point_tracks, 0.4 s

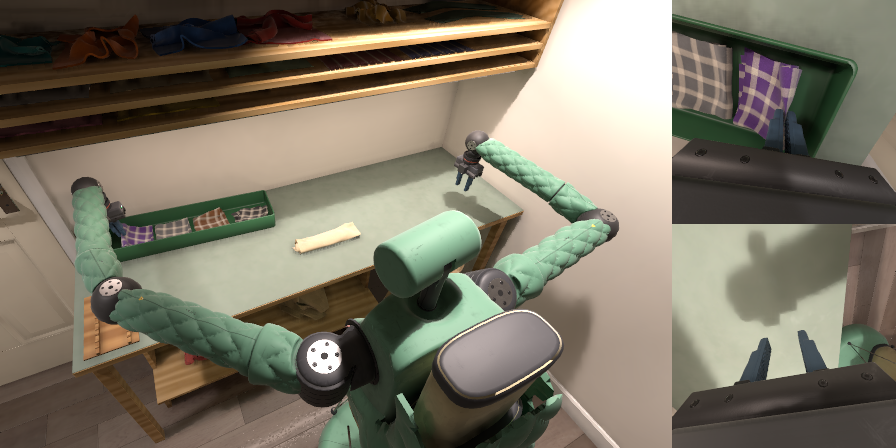R 541 -166 1563, -4 74 67, 52 59 -62, 39. L -797 32 1354, 11 69 72, -92 34 -18, 5. Base. Camera 1045, 4 -74 -68
0: (469.6, 160.3, 1.482)
1: (456.5, 180.6, 1.581)
2: (466.5, 187.9, 1.544)
10: (101.5, 208.4, 1.268)
11: (116.5, 232.8, 1.352)
12: (123.4, 230.5, 1.356)
base: (0.000, 0.000, 0.000)

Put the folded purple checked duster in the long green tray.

10: (102.4, 214.2, 1.283)
11: (114.2, 238.7, 1.364)
12: (121.7, 236.6, 1.370)
